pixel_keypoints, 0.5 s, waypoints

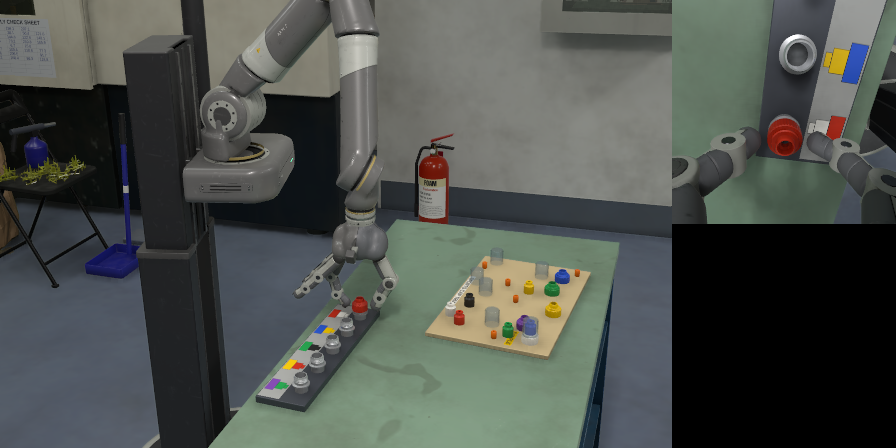R 51 156 1879, 1 92 38, -96 -10 26, 42, tips 0 -34 175, 30 125 157, 0 32 178, -30 125 157. Base. Camera 1718, -3 -93 -37

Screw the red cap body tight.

R524532503536606515510618486t500499500i500501499m500499500r500499500 B500500500
